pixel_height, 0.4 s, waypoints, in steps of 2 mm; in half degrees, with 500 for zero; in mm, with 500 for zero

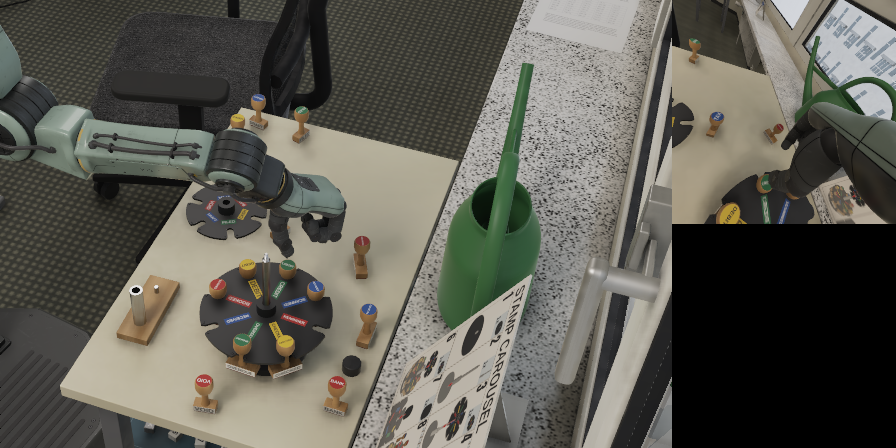R 3 1171 1155, 0 100 0, 86 0 51, 25, tips 19 26 149, 20 87 150, 8 52 82, -13 49 75. Camera 2032, 3 70 71, 100 -4 0

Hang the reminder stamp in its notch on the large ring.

R362224417500497499502t500498500i500501500m500500507r500500505
